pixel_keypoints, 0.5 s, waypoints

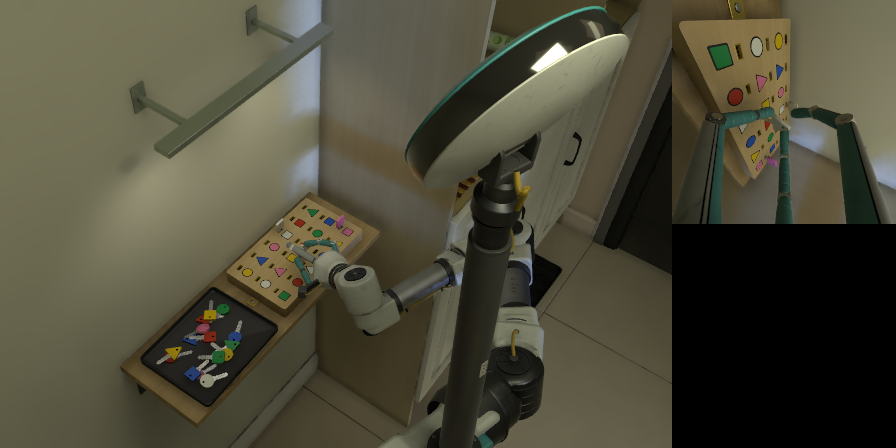R -87 62 1854, -47 -24 85, 8 -97 -23, 31, tips 0 -24 200, 16 10 199, -20 13 200. Base. Camera 1514, 3 -67 -74

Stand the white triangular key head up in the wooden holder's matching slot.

R485565504462554503463532505t500503500i499499500m503497499 B500500500
